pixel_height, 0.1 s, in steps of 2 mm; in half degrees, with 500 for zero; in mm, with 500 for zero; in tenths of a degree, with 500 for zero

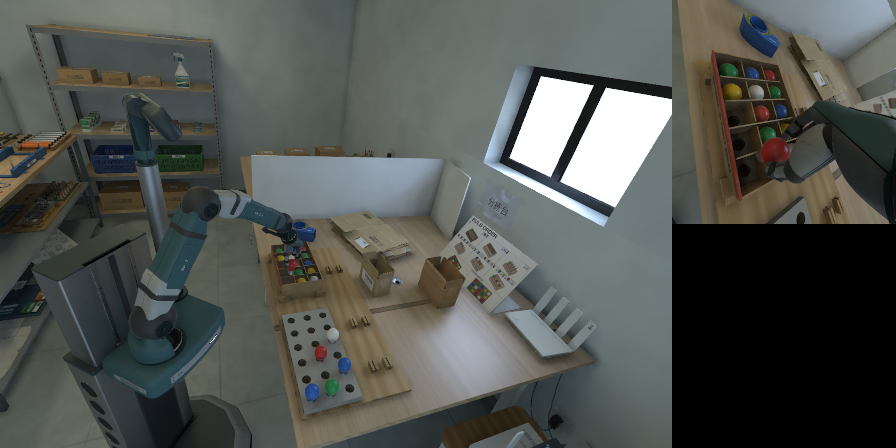R -103 838 1083, -8 98 -16, 56 18 81, 25, tips 15 19 124, 15 73 125, 7 45 63. Base. Camera 1761, 5 51 86, 100 -10 0

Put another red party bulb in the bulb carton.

R286253461501490499485t501508499i501491498m500500500 B500500500
